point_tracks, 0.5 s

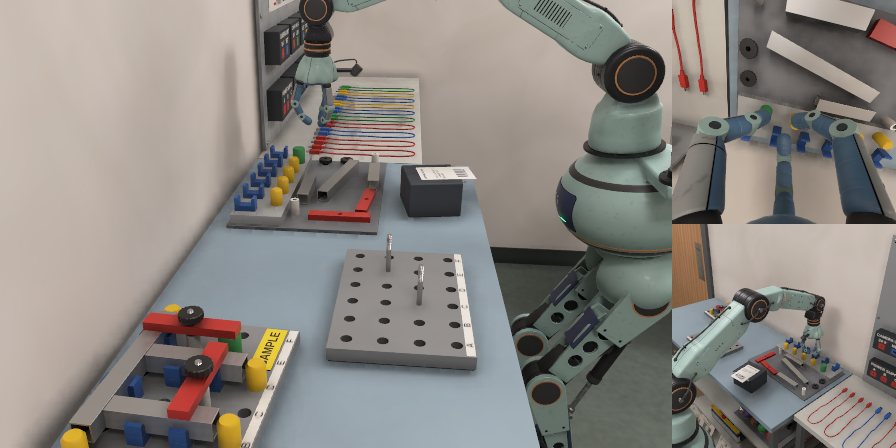R -45 -242 1456, -2 89 46, -40 41 -82, 25, tips 0 -26 145, 16 9 144, -16 9 144. Base. Camera 1370, 0 -91 -41
0: (316.1, 66.9, 1.401)
1: (319.8, 116.1, 1.474)
2: (311.4, 121.5, 1.437)
3: (0.000, -0.026, 0.145)
4: (0.016, 0.009, 0.144)
5: (-0.016, 0.009, 0.144)
base: (0.000, 0.000, 0.000)

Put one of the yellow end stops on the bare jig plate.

0: (294.2, 93.6, 1.396)
1: (299.5, 140.9, 1.474)
2: (287.6, 148.1, 1.430)
3: (0.000, -0.026, 0.147)
4: (0.022, 0.013, 0.147)
5: (-0.022, 0.013, 0.147)
